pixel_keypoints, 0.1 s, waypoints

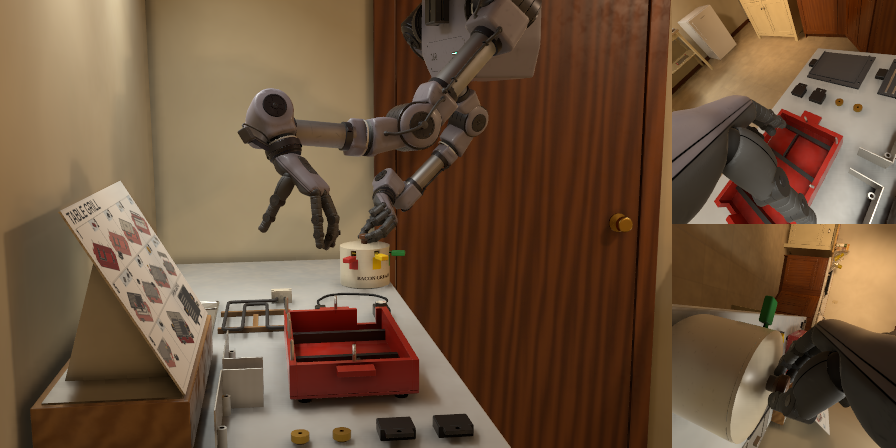R 83 33 2026, -69 62 -37, 58 17 -80, 20, tips 15 28 124, 22 62 125, 5 64 125, -12 43 56, -28 40 51. L -73 17 1295, -22 97 6, -89 -22 40, 96, tips 15 12 123, 26 -105 124, 5 -106 125, -16 -106 122, -40 -102 103. Base. Camera 1334, -1 -99 -15

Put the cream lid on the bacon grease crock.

R559476500524515502535519499t500499500i500500500m500501500r500499500l500499500 B500500500
